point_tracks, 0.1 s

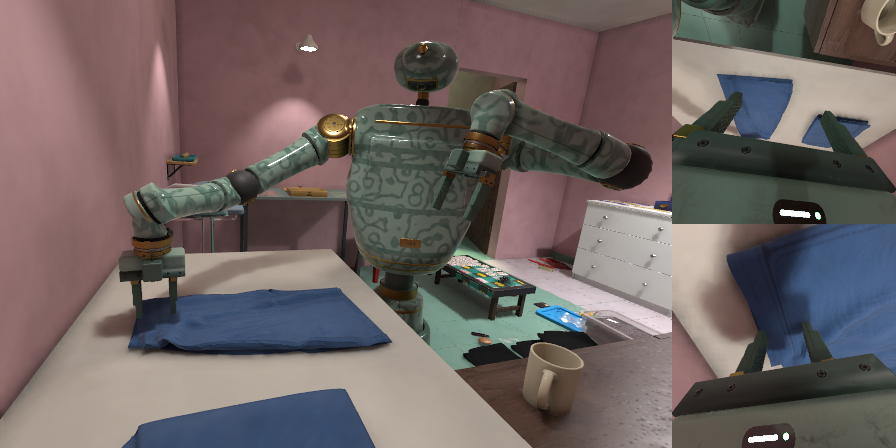R -361 171 698, -6 97 23, 92 -3 40, 49. L 239 -31 714, -36 92 13, 24 23 -94, 110. Base. Camera 1227, 7 -97 -22
0: (152.1, 251.3, 0.671)
1: (136.0, 310.3, 0.685)
2: (174.2, 305.8, 0.712)
10: (475.5, 152.4, 0.698)
11: (470.5, 214.2, 0.653)
12: (435.1, 202.4, 0.775)
base: (0.000, 0.000, 0.000)

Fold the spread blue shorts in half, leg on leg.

0: (153.2, 253.0, 0.672)
1: (136.0, 312.2, 0.685)
2: (176.4, 307.2, 0.714)
10: (475.4, 152.4, 0.699)
11: (470.5, 214.2, 0.653)
12: (434.9, 202.3, 0.775)
